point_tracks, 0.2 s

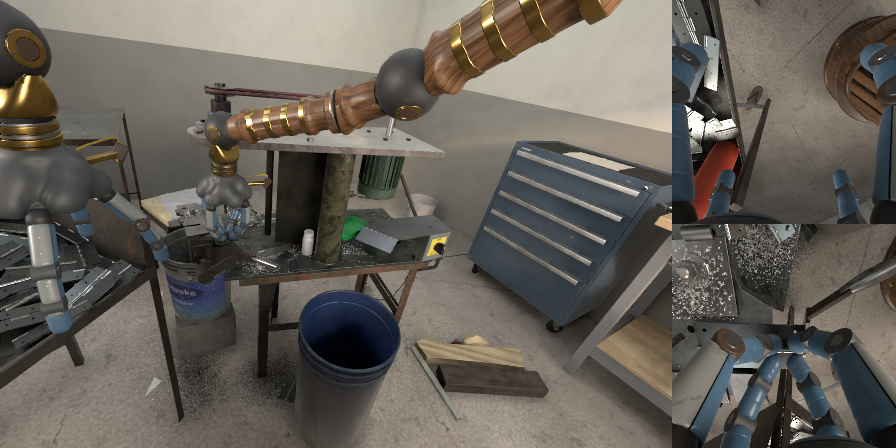R -304 21 834, -18 82 54, -29 48 -83, 16, tips 0 -17 179, 19 0 179, 0 18 179, -17 0 179. L -383 60 443, -14 86 49, 87 -13 47, 195, tips 0 110 179, 110 0 179, 0 -110 179, -110 0 179. Camera 643, 14 -86 -49
0: (224.0, 192.5, 0.769)
1: (228.7, 227.5, 0.848)
2: (221.1, 234.0, 0.819)
3: (0.000, -0.017, 0.179)
4: (0.019, 0.000, 0.179)
5: (0.000, 0.018, 0.179)
6: (-0.017, 0.000, 0.179)
10: (47.2, 189.1, 0.384)
11: (158.1, 251.6, 0.494)
12: (-32.4, 279.9, 0.392)
13: (0.000, 0.110, 0.179)
14: (0.110, 0.000, 0.179)
15: (0.000, -0.110, 0.179)
16: (-0.110, 0.000, 0.179)

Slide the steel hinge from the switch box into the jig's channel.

0: (224.0, 192.2, 0.767)
1: (228.9, 227.0, 0.847)
2: (221.0, 233.7, 0.817)
4: (0.021, 0.000, 0.179)
5: (0.000, 0.019, 0.179)
10: (47.3, 189.1, 0.384)
11: (158.2, 251.6, 0.494)
12: (-32.5, 279.8, 0.392)
